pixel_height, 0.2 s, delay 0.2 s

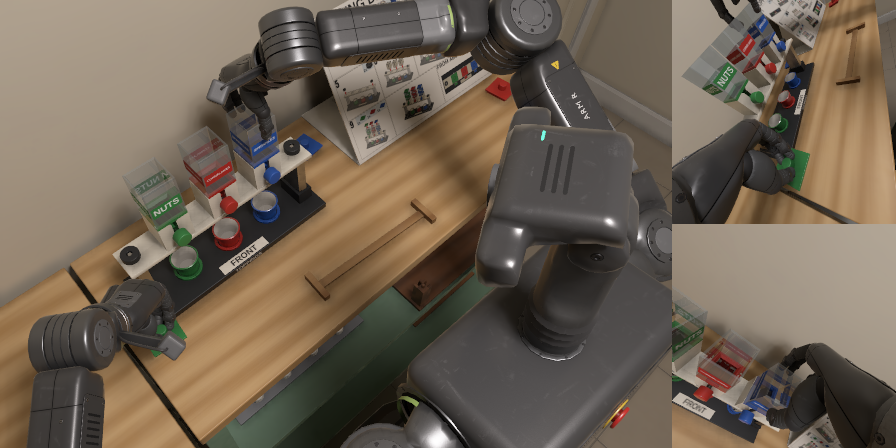R -139 641 636, 0 100 1, -68 0 73, 58, tips 14 10 124, 24 83 126, 6 83 126, -10 43 56, -22 41 52. L -269 790 351, 0 100 0, -12 0 -99, 8, tips 15 -34 124, 24 -56 126, 6 -58 125, -10 -41 57, -22 -41 52. Base. Camera 905, -1 83 56, 100 1 0

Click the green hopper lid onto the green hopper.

R257092308500496501508t501497500i500504500m500504500r500498507l500499506 L142283217500498500492t502479492i497512496m500509495r500500500l500499499 B500500500
